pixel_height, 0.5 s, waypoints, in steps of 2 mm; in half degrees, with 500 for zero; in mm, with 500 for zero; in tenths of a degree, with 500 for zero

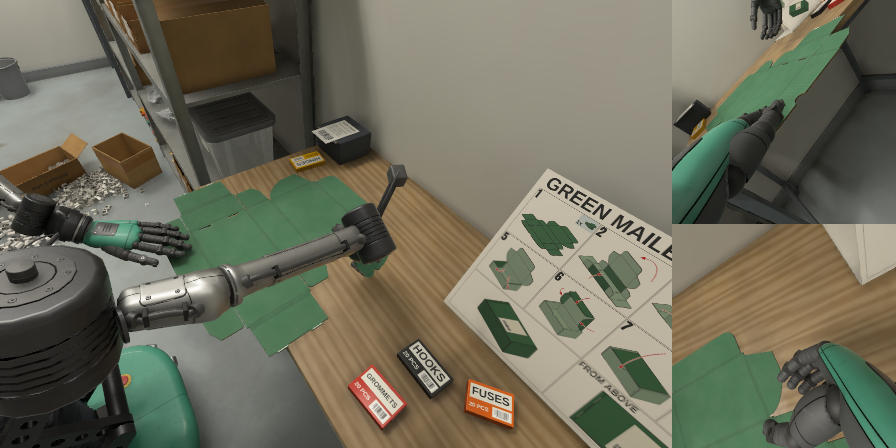R 29 495 448, -51 53 68, 74 68 2, 45, tips 15 17 124, 21 77 126, 4 76 126, -12 77 122, -28 79 109. L -412 616 468, 26 97 4, -96 26 -11, 26, tips 55 -104 74, 26 -141 100, 5 -149 107, -18 -145 97, -40 -123 85. Base. Camera 1394, 1 72 70, 100 -1 0

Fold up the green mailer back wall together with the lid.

R353241437509536522501t500500500i501500500m500500500r500500500l500500500 L147278377500504499501t500500500i500497496m500495494r500500500l500500500 B500500500
